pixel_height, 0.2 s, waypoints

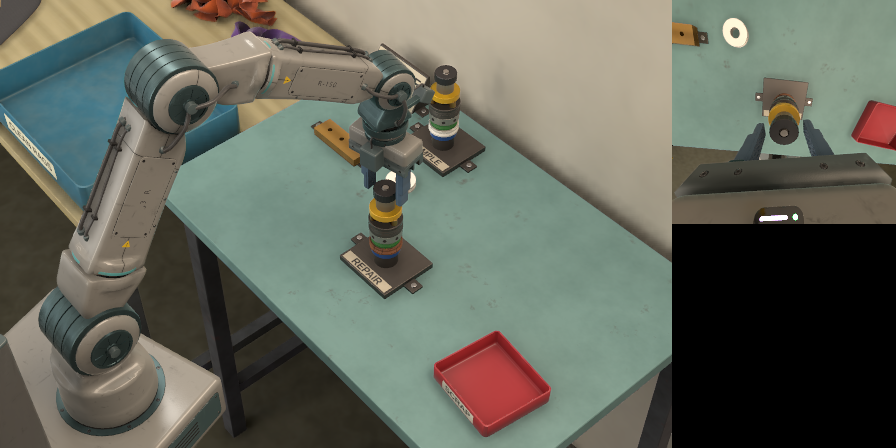R 32 1273 1268, 0 100 0, 77 0 -64, 54. Camera 1455, -3 73 68, 100 4 0

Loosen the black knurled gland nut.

R385187183499504499500
